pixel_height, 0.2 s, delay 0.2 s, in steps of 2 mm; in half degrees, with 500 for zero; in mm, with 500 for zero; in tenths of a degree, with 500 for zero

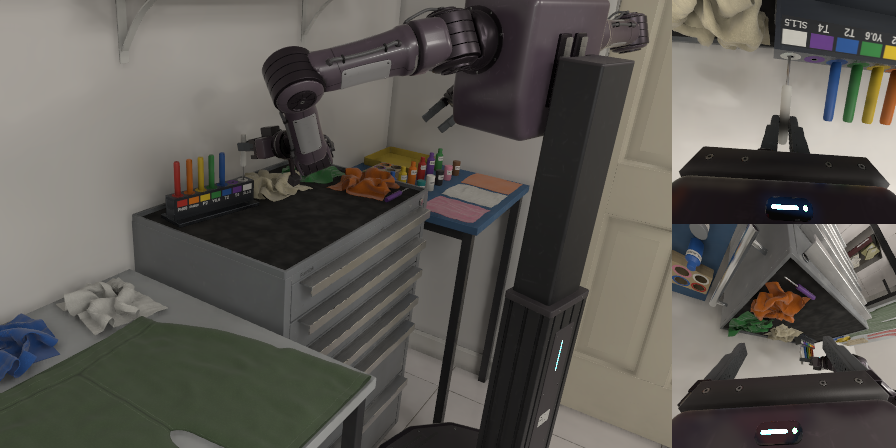R 303 387 1693, -72 67 -18, 24 0 -97, 110. L -198 430 1485, -76 24 60, -62 0 -78, 13. Base. Camera 1545, 3 39 92, 100 -7 0

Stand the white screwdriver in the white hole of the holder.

R434121579 L244149552500500500487 B500500500
